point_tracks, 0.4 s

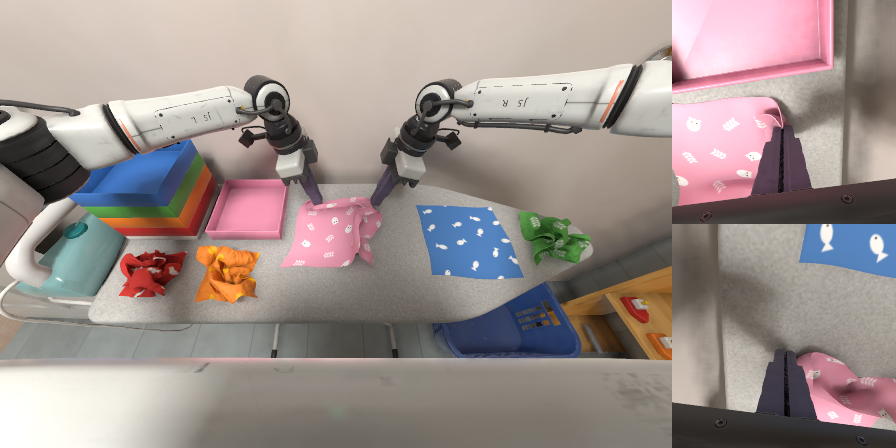R 105 -64 582, -27 55 79, 0 82 -57, 2. L -50 -66 580, 26 56 79, 0 -82 58, 2. Base. Head 0 55. Camera 1345, 0 -57 -82
0: (398.0, 163.2, 0.487)
1: (375.0, 195.3, 0.588)
2: (375.9, 201.6, 0.575)
10: (297.8, 161.7, 0.486)
11: (316.1, 194.4, 0.587)
12: (315.6, 200.7, 0.574)
base: (0.000, 0.000, 0.000)
head: (0.001, 0.959)

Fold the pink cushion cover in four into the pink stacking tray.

0: (398.0, 163.2, 0.487)
1: (374.6, 191.3, 0.596)
2: (376.6, 205.9, 0.568)
10: (297.9, 161.9, 0.486)
11: (316.3, 190.6, 0.595)
12: (315.3, 205.0, 0.567)
head: (-0.001, 0.958)
